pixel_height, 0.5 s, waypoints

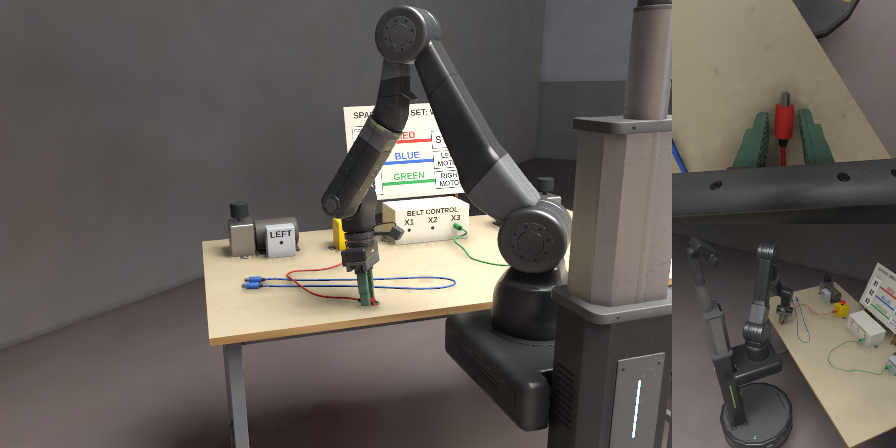R 56 494 1206, 9 98 -15, -31 -12 -94, 27. Base. Camera 509, -1 26 97, 100 3 0

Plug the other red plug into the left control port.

R367297016500500500473 B500500500
